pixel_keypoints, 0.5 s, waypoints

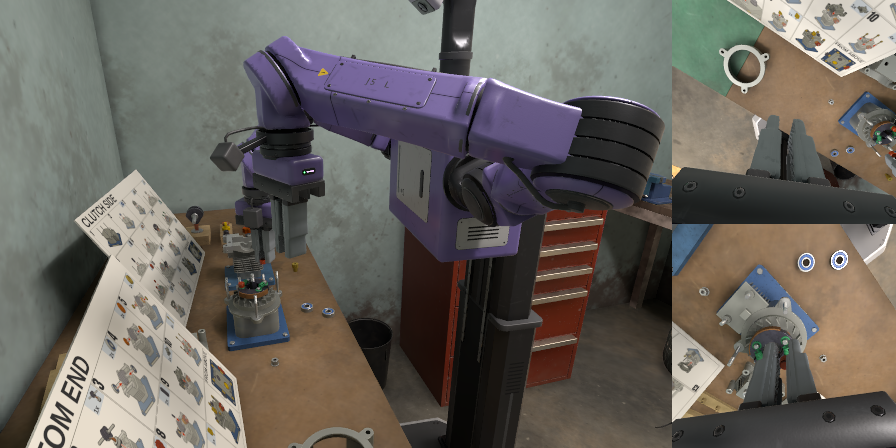R -150 66 884, 2 94 34, 95 9 -30, 12. L -61 27 559, 1 94 34, -63 -26 74, 13. Base. Camera 534, -1 -94 -34

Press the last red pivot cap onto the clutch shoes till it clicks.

R425489514426567512434568516 L450396500 B500500499
